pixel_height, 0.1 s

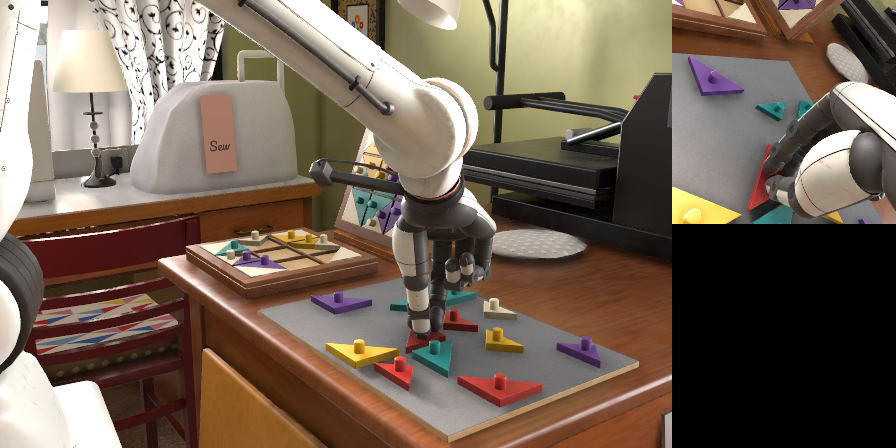R 109 332 830, 1 100 2, 30 -2 95, 1, tips 22 54 177, 34 75 178, 9 79 178, -14 57 93, -30 55 84. Camera 371, 0 24 97, 100 0 0

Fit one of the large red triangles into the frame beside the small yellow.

R423319037500500500499t501511497i498494498m499493498r500500497l501501496
